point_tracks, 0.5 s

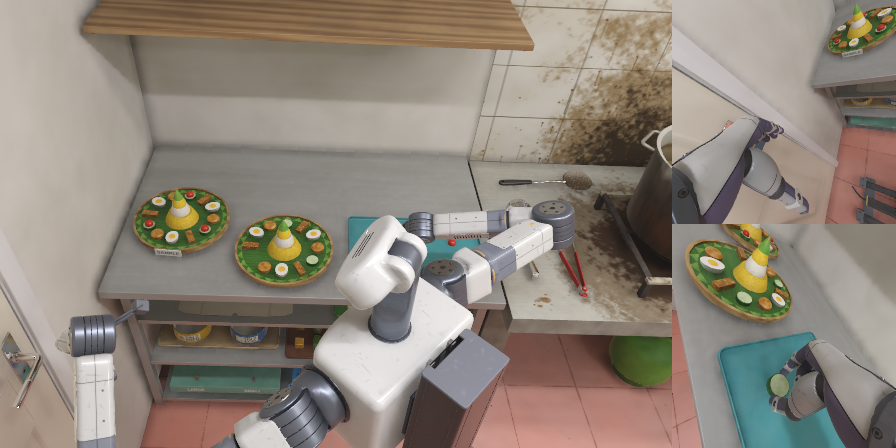R 139 103 1668, -4 73 68, -62 -55 56, 19, tips 15 22 125, 15 68 126, 6 44 67, -10 41 60, -21 40 55. L -493 276 1175, -4 73 68, 72 50 -49, 96, tips 15 12 123, 21 -106 124, 4 -106 125, -13 -107 122, -28 -104 102. Base. Camera 1268, 4 -73 -68
0: (386.6, 228.2, 1.587)
1: (387.0, 261.9, 1.657)
2: (378.0, 254.2, 1.679)
3: (0.015, 0.022, 0.125)
4: (0.015, 0.068, 0.126)
5: (0.006, 0.044, 0.067)
6: (-0.010, 0.041, 0.060)
7: (-0.021, 0.040, 0.055)
10: (81.0, 320.7, 1.093)
11: (111.0, 373.9, 1.146)
12: (82.3, 339.6, 1.203)
13: (0.015, 0.012, 0.123)
14: (0.021, -0.106, 0.124)
15: (0.004, -0.106, 0.125)
16: (-0.013, -0.107, 0.122)
17: (-0.028, -0.104, 0.102)
base: (0.000, 0.000, 0.000)

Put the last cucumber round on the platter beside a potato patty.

0: (340.2, 226.6, 1.567)
1: (341.7, 258.7, 1.643)
2: (335.0, 254.7, 1.654)
3: (0.016, 0.030, 0.123)
4: (0.016, 0.061, 0.125)
5: (0.006, 0.044, 0.066)
7: (-0.021, 0.040, 0.054)
10: (80.9, 320.9, 1.092)
11: (111.0, 374.0, 1.146)
12: (82.3, 339.6, 1.203)
